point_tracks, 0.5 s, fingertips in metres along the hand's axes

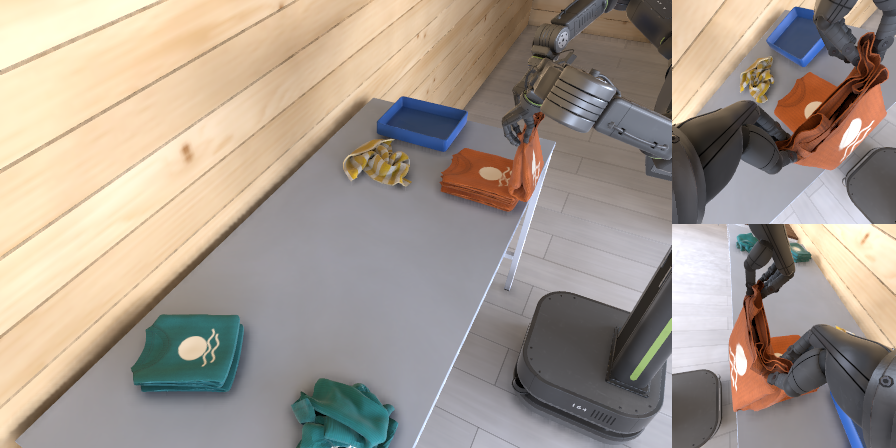R 552 -315 1370, 30 83 47, -91 40 -11, 1, tips 16 25 104, 18 40 105, 3 37 105, -11 39 102, -23 40 92. L 487 -225 1279, 33 78 54, 71 18 -68, 0, tips 11 -25 104, 18 -38 104, 3 -38 105, -10 -38 102, -23 -40 92. Base. Camera 981, -5 -73 -68
0: (525.0, 70.4, 1.314)
1: (533.4, 110.5, 1.371)
2: (527.0, 113.2, 1.369)
3 thumb: (0.016, 0.025, 0.104)
4 index: (0.018, 0.040, 0.105)
5 middle: (0.003, 0.037, 0.105)
6 ring: (-0.011, 0.039, 0.102)
7 little: (-0.023, 0.040, 0.092)
10: (513.7, 96.1, 1.215)
11: (523.2, 138.0, 1.272)
12: (515.8, 137.6, 1.286)
13 thumb: (0.011, -0.025, 0.104)
14 index: (0.018, -0.038, 0.104)
15 middle: (0.003, -0.038, 0.105)
16 ring: (-0.010, -0.038, 0.102)
17 little: (-0.023, -0.040, 0.092)
base: (0.000, 0.000, 0.000)

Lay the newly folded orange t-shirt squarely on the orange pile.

0: (501.9, 73.5, 1.353)
1: (512.8, 112.2, 1.406)
2: (506.8, 114.9, 1.404)
3 thumb: (0.016, 0.055, 0.090)
4 index: (0.015, 0.022, 0.095)
5 middle: (0.005, 0.029, 0.100)
6 ring: (-0.010, 0.039, 0.102)
10: (488.6, 98.6, 1.253)
11: (501.0, 139.0, 1.306)
12: (494.2, 138.8, 1.321)
13 thumb: (0.016, -0.055, 0.090)
14 index: (0.015, -0.021, 0.095)
15 middle: (0.005, -0.029, 0.100)
16 ring: (-0.010, -0.039, 0.102)
